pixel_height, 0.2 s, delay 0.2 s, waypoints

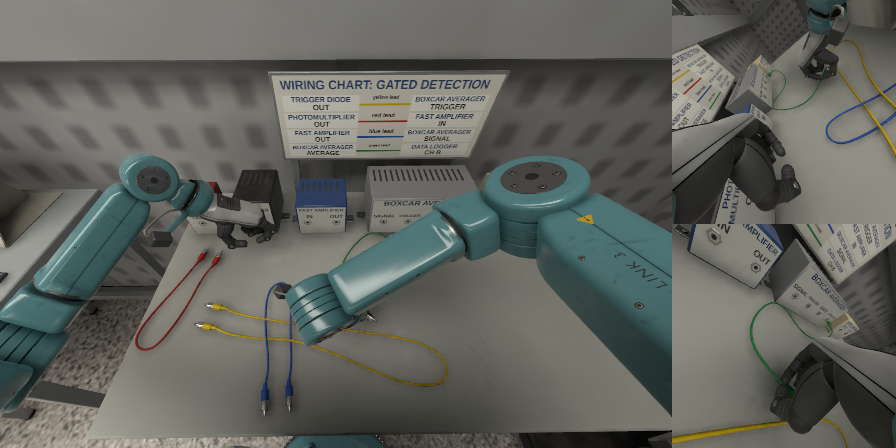R 50 507 204, 7 100 -6, 66 0 75, 0, tips 18 37 106, 19 53 107, 7 44 69. L -177 440 322, 0 100 0, -95 0 -31, 7, tips 17 -31 106, 18 -63 107, 6 -44 74. Base. Head 0 49. Camera 514, 0 76 65, 100 0 0

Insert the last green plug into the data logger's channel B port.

R362300056500499499501t501503499i501497499m500500495 L252243075501500500501t500500500i500500500m500500500 B499500500
